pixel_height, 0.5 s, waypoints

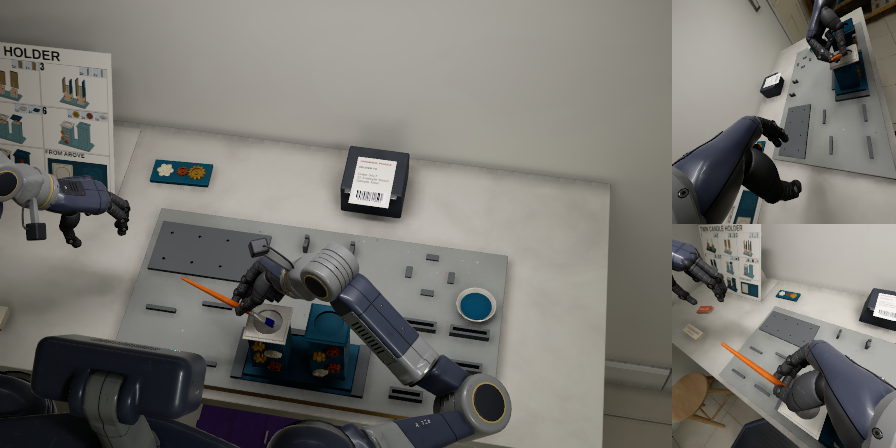R -179 1436 872, -62 74 -28, -8 29 95, 3, tips 16 37 124, 24 55 126, 6 54 124, -10 42 57, -20 38 53. L -426 1399 992, 0 100 1, -91 0 -42, 60, tips 14 -9 124, 24 -84 125, 6 -84 125, -10 -40 66, -21 -39 60. Base. Camera 1621, -1 81 58, 100 2 0

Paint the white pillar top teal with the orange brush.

R240303184500502500497t505541476i494478490m499482490r500500499l501500501 L097233221500500500499t500500500i501501500r500499499l500500500 B500500500
